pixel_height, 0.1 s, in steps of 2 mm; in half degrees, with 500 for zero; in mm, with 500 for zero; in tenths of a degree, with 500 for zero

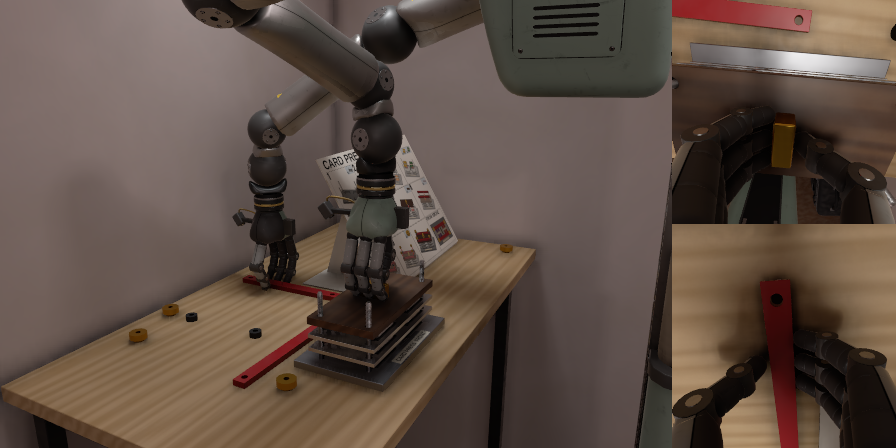R -139 432 1142, 0 100 0, 50 0 87, 24, tips 0 -25 145, 23 17 147, 0 17 147, -23 17 147. L 55 346 875, -2 100 -3, 49 3 87, 16, tips 0 17 144, 23 -17 146, 0 -17 146, -23 -17 146. Base. Camera 1250, 0 27 96, 100 2 0

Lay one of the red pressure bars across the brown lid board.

R272278408499500500496t500500500i500495500m500495500r500495500 L373275460500499500510t500507500i500493500m500494500r500493500 B500500500
